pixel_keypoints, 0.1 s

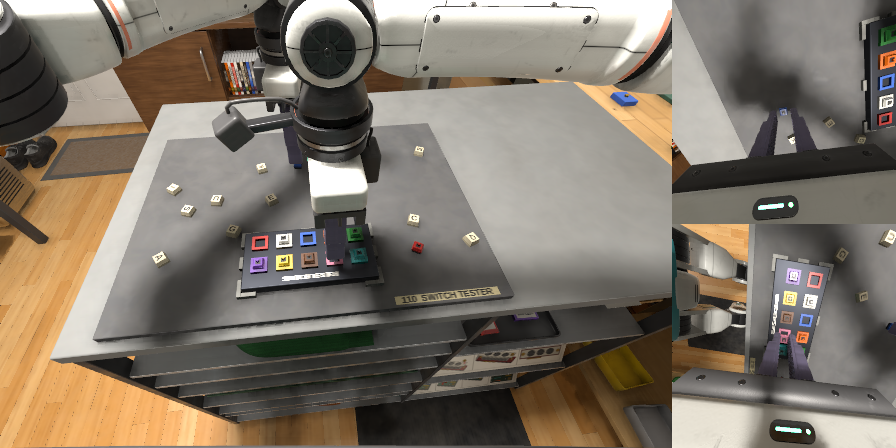R -2 26 412, 1 62 78, -11 -78 62, 15. L -74 -135 562, 0 62 79, -1 79 -62, 25. Base. Head 0 52. Camera 411, 0 -62 -79

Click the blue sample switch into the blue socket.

R497439522499546521496520513 L452296499458402500461378500 B500500500
